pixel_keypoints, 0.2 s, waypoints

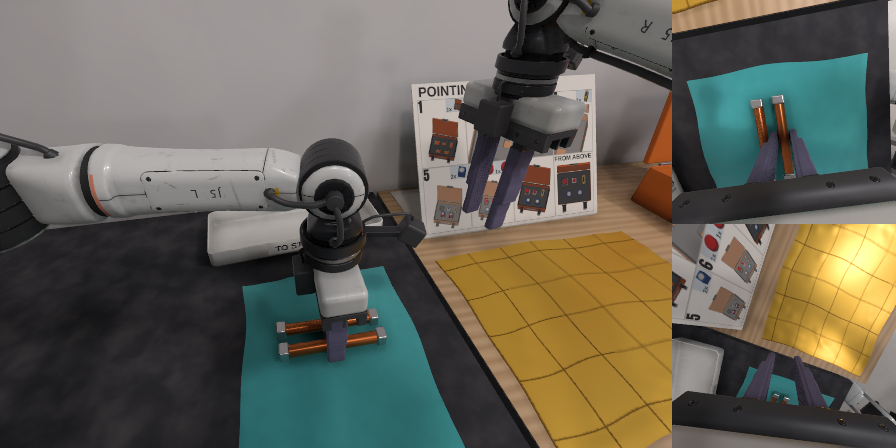R 212 -18 471, 0 81 59, 42 53 -74, 34. L -3 166 459, 0 81 59, 19 58 -79, 23. Base. Camera 418, 0 -81 -59

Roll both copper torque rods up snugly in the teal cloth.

R650375526 L494564468499682468492639478 B500500500
